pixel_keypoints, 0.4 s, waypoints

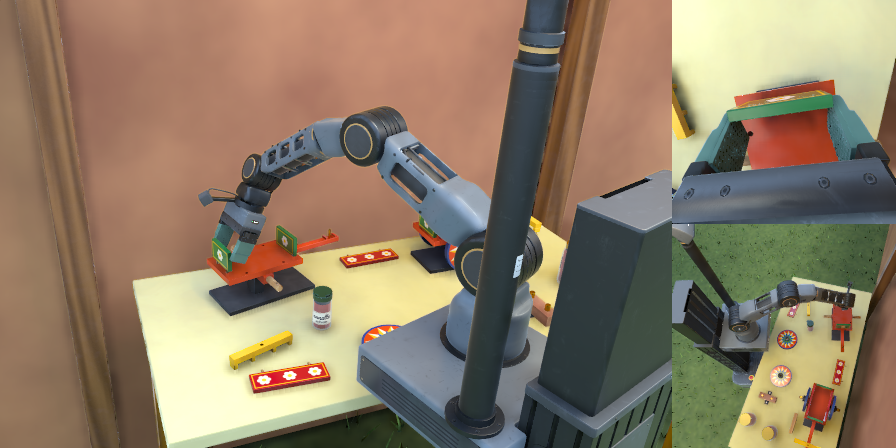R -239 56 1444, -41 90 15, -57 -38 73, 79. Base. Camera 1585, 4 -90 -44

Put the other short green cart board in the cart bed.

R414470503403554505385529500 B501500500
